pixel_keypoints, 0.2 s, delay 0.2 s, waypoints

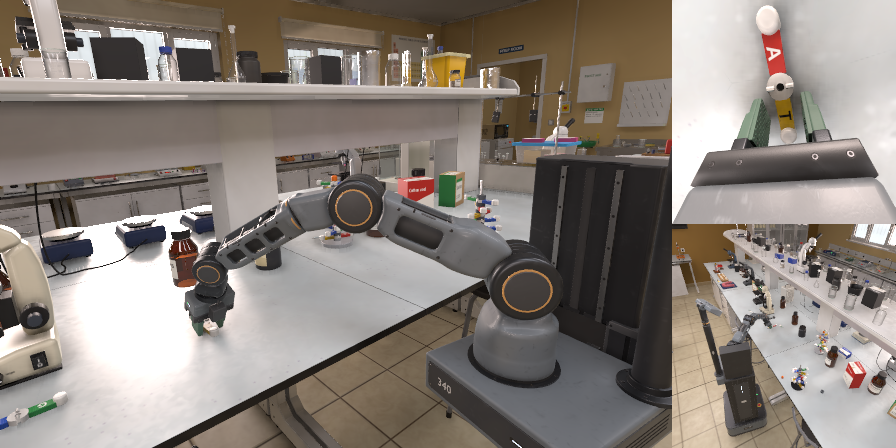R -303 234 911, -24 81 54, 74 -21 64, 40. Base. Camera 1369, -5 -96 -26

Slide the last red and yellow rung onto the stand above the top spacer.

R375591500368648514376643486 B500500499
